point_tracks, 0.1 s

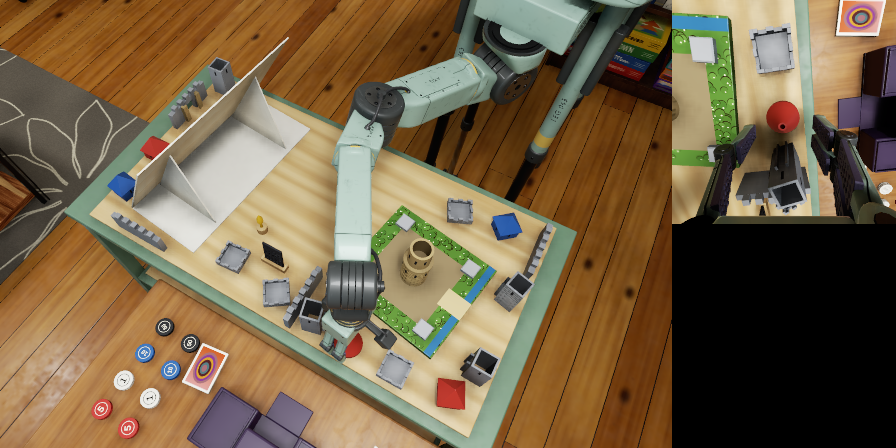R 23 203 909, 0 48 88, -61 69 -37, 70. Base. Camera 985, 0 -48 -88
0: (348.7, 312.6, 0.804)
1: (361.9, 314.5, 0.926)
2: (332.2, 352.7, 0.892)
base: (0.000, 0.000, 0.000)

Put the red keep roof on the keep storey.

0: (348.7, 312.7, 0.808)
1: (361.8, 314.7, 0.930)
2: (332.2, 352.6, 0.896)
